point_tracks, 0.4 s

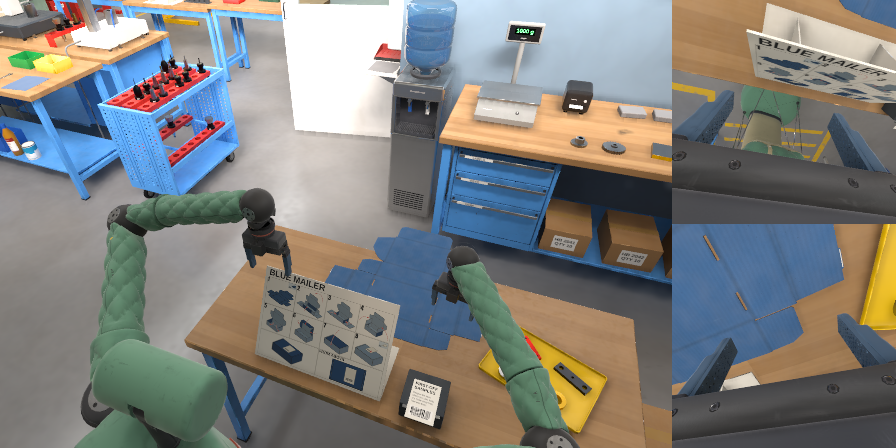R 362 262 1345, 4 76 65, 84 33 -43, 110. L -184 120 1217, 7 80 59, 92 17 -34, 103. Base. Camera 1212, -4 -76 -65
0: (457.2, 281.6, 1.267)
1: (432.0, 299.2, 1.373)
2: (472.1, 316.3, 1.317)
10: (262.2, 232.1, 1.146)
11: (288.8, 270.5, 1.196)
12: (250.5, 261.4, 1.238)
base: (0.000, 0.000, 0.000)

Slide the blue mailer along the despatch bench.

0: (457.4, 281.8, 1.268)
1: (432.2, 299.3, 1.374)
2: (472.3, 316.4, 1.318)
10: (292.3, 200.5, 1.160)
11: (321.9, 235.9, 1.212)
12: (280.2, 240.3, 1.227)
